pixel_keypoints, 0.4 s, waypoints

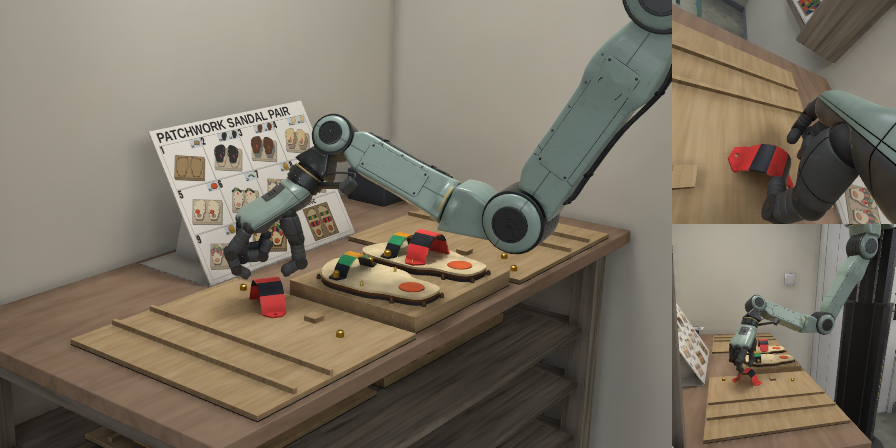R -119 88 1793, -5 96 28, -94 5 -34, 33, tips 21 20 132, 21 92 133, 8 52 89, -13 49 80. Base. Camera 673, 1 -96 -29

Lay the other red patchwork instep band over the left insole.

R431490503444589503414593503t500500500i500500500m500500500r500500500 B500500500
